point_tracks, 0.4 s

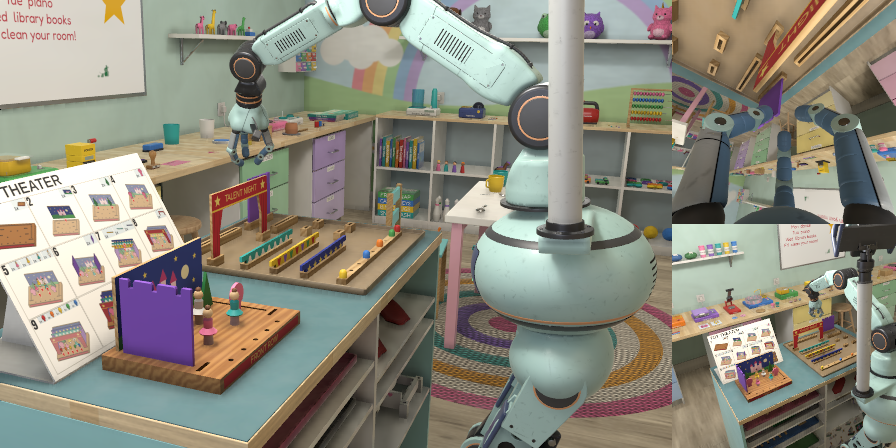R -213 -161 1680, -9 78 62, -97 -21 12, 30, tips 0 -24 146, 20 11 146, -20 12 147. Base. Camera 476, 2 -97 -25
0: (247.7, 112.9, 1.606)
1: (257.0, 158.4, 1.677)
2: (237.1, 154.4, 1.683)
3: (0.000, -0.024, 0.146)
4: (0.020, 0.011, 0.146)
5: (-0.020, 0.012, 0.147)
base: (0.000, 0.000, 0.000)

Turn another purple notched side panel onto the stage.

0: (252.9, 111.9, 1.702)
1: (262.9, 155.3, 1.771)
2: (244.8, 150.7, 1.783)
4: (0.019, 0.012, 0.146)
5: (-0.021, 0.012, 0.147)
